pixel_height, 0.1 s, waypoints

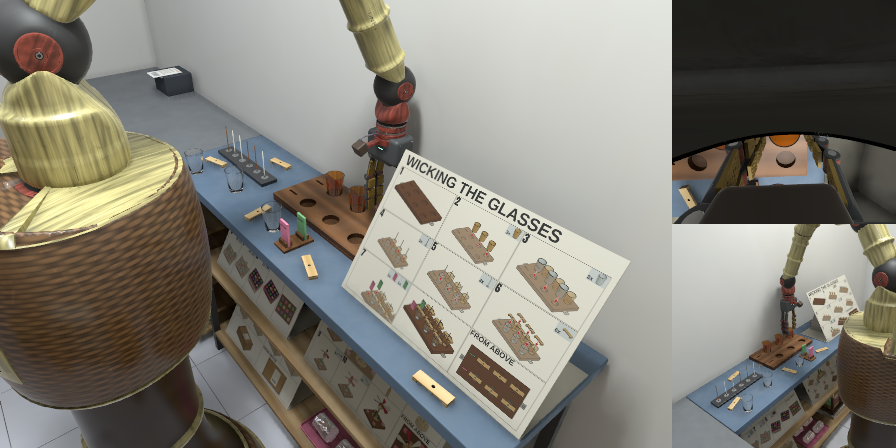R 115 591 936, 0 100 0, 61 0 -79, 61. Camera 666, 0 57 82, 100 -1 0

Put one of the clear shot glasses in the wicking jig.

R379188115500500500505
